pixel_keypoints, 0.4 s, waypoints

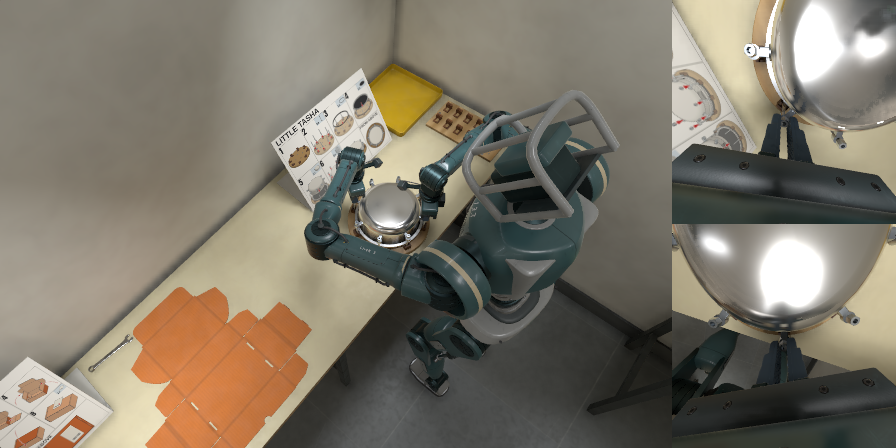R 284 -28 1453, 7 48 87, 11 -87 47, 10. L 59 -87 1503, 6 48 87, 24 84 -48, 10. Base. Camera 1381, -6 -48 -88

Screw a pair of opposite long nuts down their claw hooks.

R593455501585487504590483497 L516427501515462503519456498 B500500500
